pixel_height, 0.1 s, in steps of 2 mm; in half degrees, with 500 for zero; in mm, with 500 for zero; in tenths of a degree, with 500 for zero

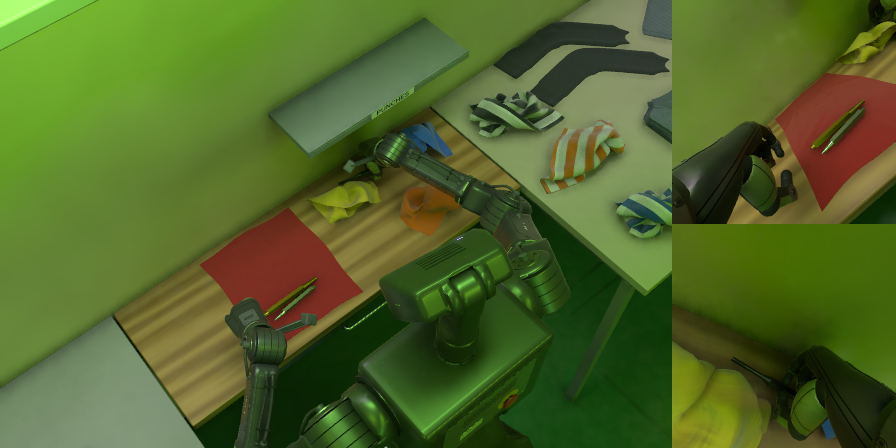R 5 1628 1233, 0 100 -1, -38 1 92, 2, tips 18 34 106, 18 57 108, 6 45 63, -10 43 56, -22 41 51. L -252 1559 773, -8 98 16, 47 18 -87, 10, tips 18 -29 107, 18 -65 107, 6 -43 74, -10 -40 66, -21 -39 60. Base. Camera 2433, -4 83 55, 100 5 0

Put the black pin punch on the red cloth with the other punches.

R370170405500502500498t500505498i501492495m500500500r500500500l500500500 L255326437500500500501t500500500i500500500m500500500r500500499l500500500 B500500500
